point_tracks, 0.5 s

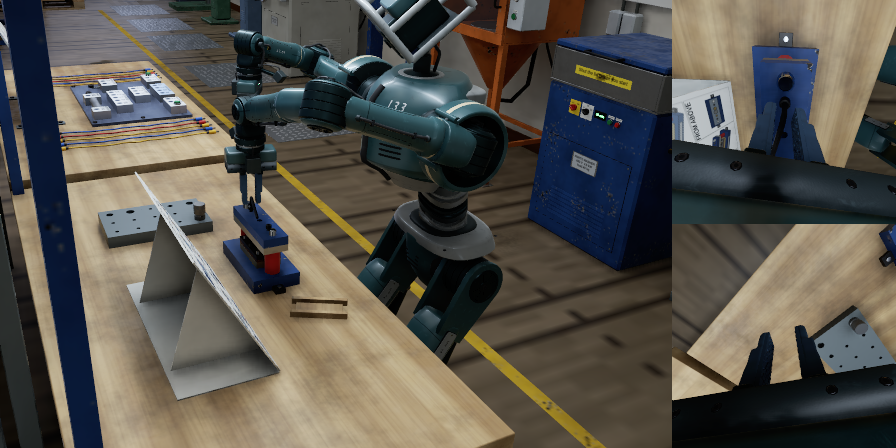R -225 -267 1842, -3 90 44, -7 43 -90, 26. L -195 -60 1605, -3 90 44, 96 -9 26, 19. Base. Camera 809, 4 -90 -43
0: (248.7, 77.0, 1.789)
1: (251.3, 119.4, 1.862)
2: (248.1, 124.6, 1.821)
10: (249.3, 147.6, 1.553)
11: (258.8, 196.2, 1.610)
12: (241.8, 197.5, 1.600)
base: (0.000, 0.000, 0.000)

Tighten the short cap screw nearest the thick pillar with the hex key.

0: (248.7, 77.0, 1.789)
1: (251.3, 119.4, 1.862)
2: (248.1, 124.7, 1.821)
10: (250.1, 141.5, 1.581)
11: (255.4, 189.8, 1.636)
12: (246.7, 190.5, 1.631)
